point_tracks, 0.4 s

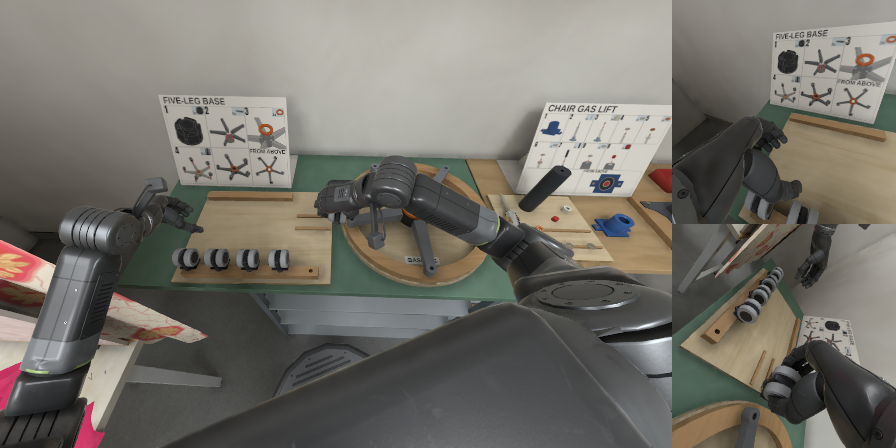R 5 -25 606, 5 23 97, -99 -11 8, 39, tips 16 19 124, 21 74 125, 4 73 125, -12 72 122, -28 69 109. L -364 -11 600, 34 28 90, 64 63 -44, 60, tips 15 -9 124, 21 -85 126, 4 -84 125, -12 -85 122, -28 -87 109. Base. Head -20 54. Camera 650, 0 -58 -81
0: (334.3, 197.8, 0.489)
1: (348.4, 214.6, 0.604)
2: (325.4, 212.1, 0.608)
3: (0.016, 0.019, 0.124)
4: (0.021, 0.074, 0.125)
5: (0.004, 0.073, 0.125)
6: (-0.012, 0.072, 0.122)
7: (-0.028, 0.069, 0.109)
10: (140.0, 201.4, 0.493)
11: (197.3, 228.5, 0.582)
12: (185.5, 209.0, 0.618)
13: (0.015, -0.009, 0.124)
14: (0.021, -0.085, 0.126)
15: (0.004, -0.084, 0.125)
16: (-0.012, -0.085, 0.122)
17: (-0.028, -0.087, 0.109)
base: (0.000, 0.000, 0.000)
head: (-0.350, 0.938)

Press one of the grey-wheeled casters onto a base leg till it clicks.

0: (351.4, 191.7, 0.541)
1: (359.8, 208.3, 0.655)
2: (343.9, 205.7, 0.660)
3: (0.018, 0.064, 0.106)
4: (0.020, 0.048, 0.117)
5: (0.005, 0.059, 0.121)
6: (-0.012, 0.066, 0.120)
10: (140.1, 201.3, 0.492)
11: (197.3, 228.5, 0.582)
12: (185.4, 208.9, 0.618)
13: (0.016, -0.010, 0.124)
15: (0.004, -0.084, 0.126)
